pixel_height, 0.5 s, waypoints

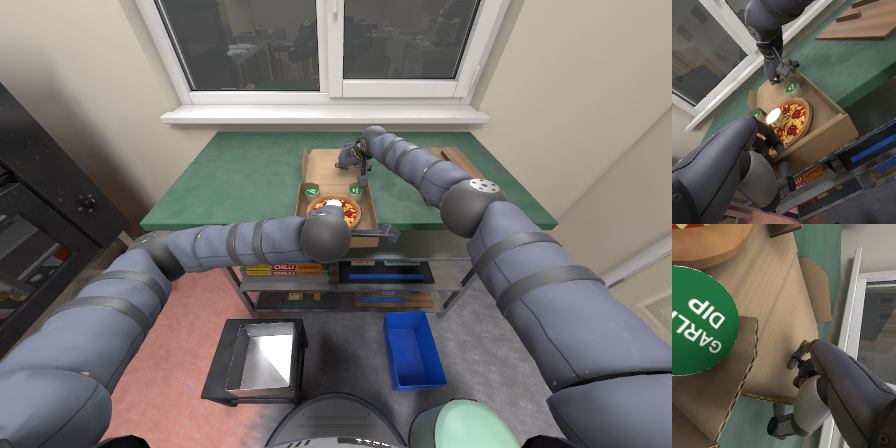R 71 434 693, 37 74 57, -91 16 38, 29, tips 16 17 107, 16 79 108, 7 44 74, -10 40 66, -21 39 59. L -3 413 354, -1 98 21, 2 21 -98, 0, tips 18 -35 106, 19 -56 108, 6 -44 65, -10 -40 57, -21 -41 52. Base. Head 0 46. Camera 443, 0 72 70, 100 0 0

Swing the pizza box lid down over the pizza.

R360164025502495519494t501503499i500493499m500500500r500500500l500500499 L334237029501500500499t501493496i501508495m500499498r499497498l500500500 B500500500 E501499
